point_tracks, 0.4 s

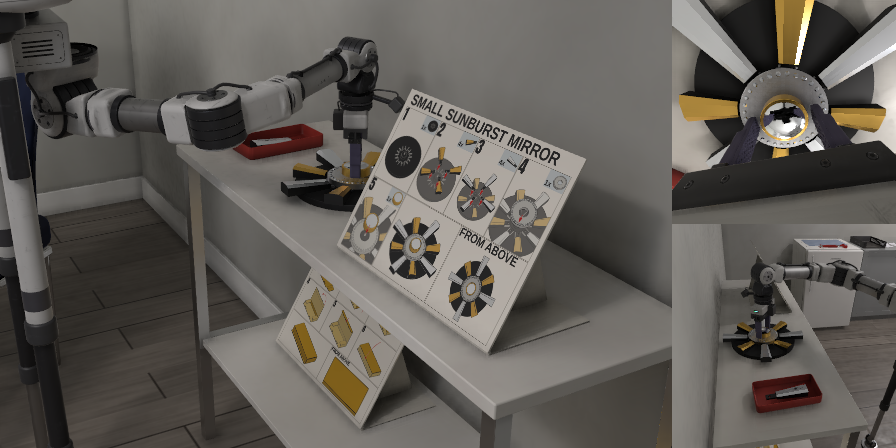R 40 -118 1918, 0 92 39, -5 39 -92, 68. Base. Camera 698, 0 -92 -39
0: (355.3, 106.4, 1.870)
1: (355.6, 157.0, 1.958)
2: (354.3, 171.8, 1.877)
base: (0.000, 0.000, 0.000)

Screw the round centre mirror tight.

0: (355.2, 106.4, 1.870)
1: (355.3, 160.2, 1.940)
2: (354.5, 168.3, 1.895)
